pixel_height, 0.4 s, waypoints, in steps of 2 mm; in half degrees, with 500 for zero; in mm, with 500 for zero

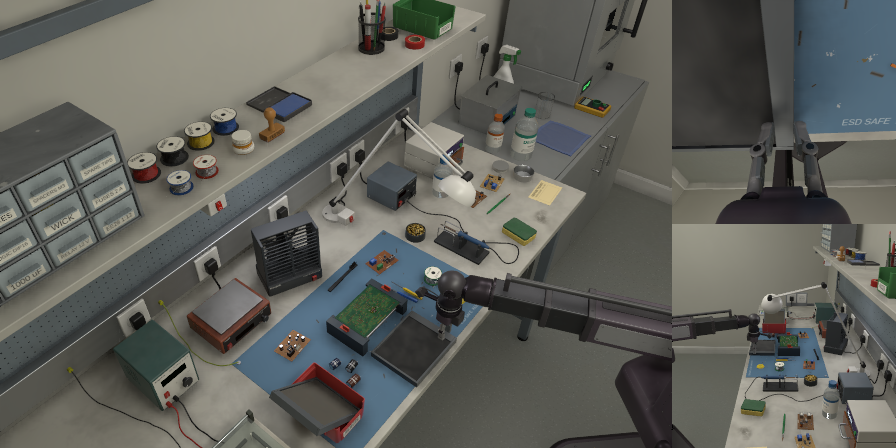R 260 1333 1003, 0 100 -1, 65 1 76, 21. Camera 2223, -2 67 74, 100 3 0

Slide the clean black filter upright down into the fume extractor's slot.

R447309492501500499479
